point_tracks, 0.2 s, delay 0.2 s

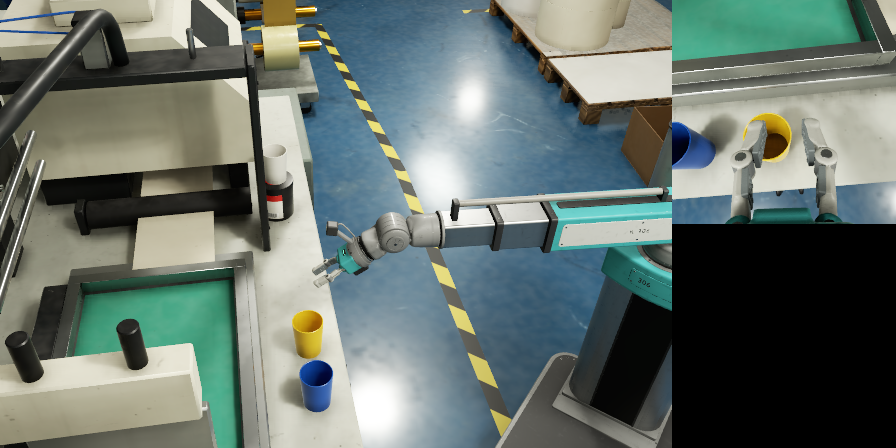R -39 116 1508, -82 50 28, -11 -62 78, 28. Camera 2117, 0 -78 -63
0: (362.5, 248.8, 1.474)
1: (318.6, 282.6, 1.489)
2: (316.7, 268.0, 1.527)

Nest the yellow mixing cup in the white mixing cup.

0: (361.2, 265.4, 1.504)
1: (318.5, 298.7, 1.520)
2: (316.7, 284.0, 1.558)
